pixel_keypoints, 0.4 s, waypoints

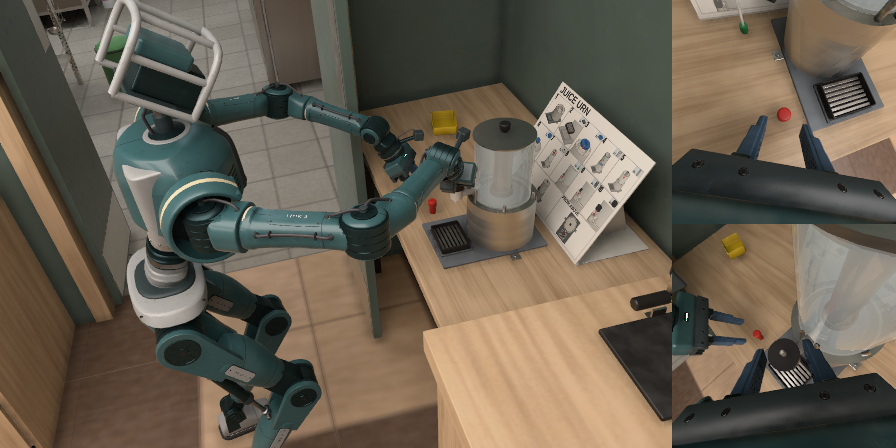R 293 -101 1492, 31 17 93, 93 15 -34, 51. L 232 -98 1672, 63 70 35, -30 63 -71, 45. Base. Camera 1080, -12 -77 -63

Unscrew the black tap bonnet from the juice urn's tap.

R595412515607429508630445494 L558397500 B500500500
